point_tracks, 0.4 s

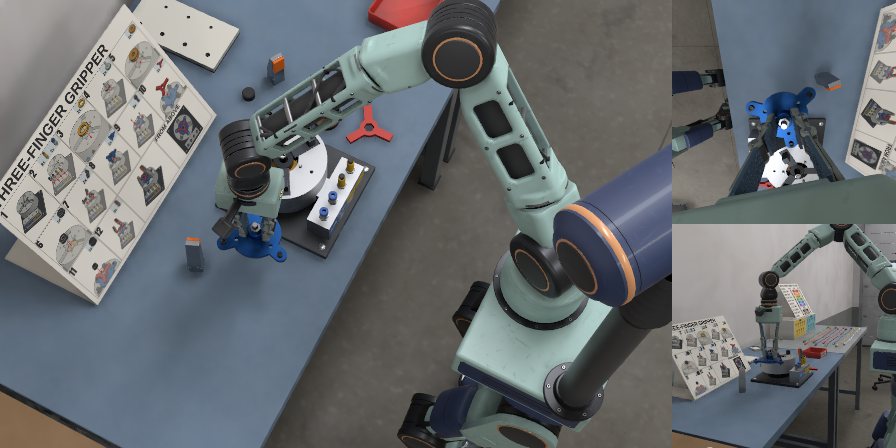R -133 6 1839, -2 39 92, -98 -19 7, 25. Base. Camera 1849, 1 -39 -92
0: (250.2, 196.2, 1.729)
1: (267.7, 229.3, 1.837)
2: (240.7, 224.0, 1.840)
base: (0.000, 0.000, 0.000)

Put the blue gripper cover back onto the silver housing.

0: (265.0, 137.8, 1.735)
1: (274.7, 171.7, 1.845)
2: (262.6, 170.9, 1.846)
